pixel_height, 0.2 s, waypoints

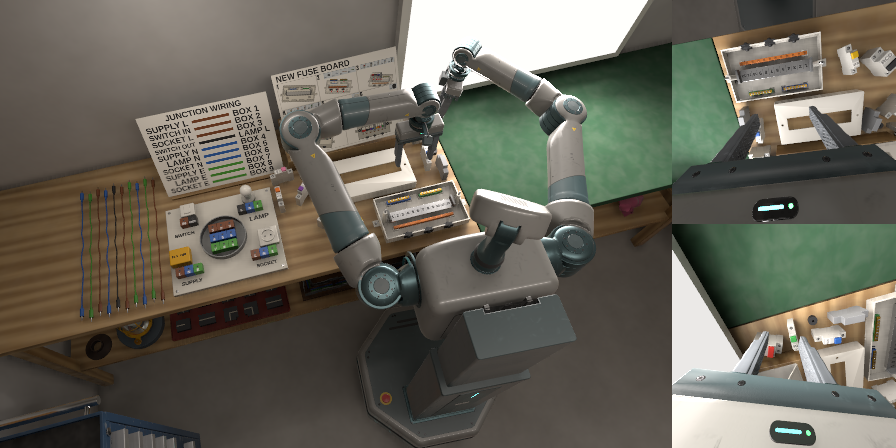R 326 1265 1114, -15 99 1, -18 -1 -98, 56. L 206 1194 857, 1 100 0, -97 1 -24, 92. Base. Camera 1408, -3 88 47, 100 3 0

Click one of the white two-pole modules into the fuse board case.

R420106113503500510500 L387153237499500501500 B500500500
